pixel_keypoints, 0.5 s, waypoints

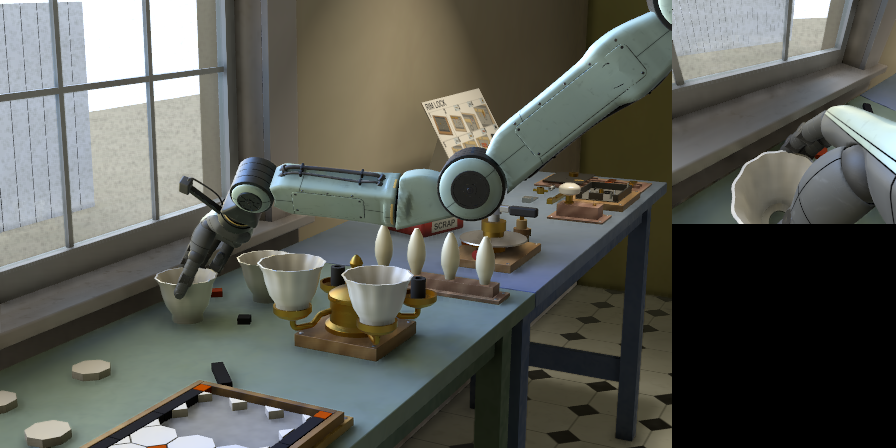R -261 95 1764, -49 85 19, -3 -23 97, 94, tips 20 -2 150, 31 116 151, 8 108 150, -13 48 75. Base. Camera 1377, 0 -97 -23

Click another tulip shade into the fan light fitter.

R382470496347569501353546492t502550498i499473501m499472495r500501494 B500500500
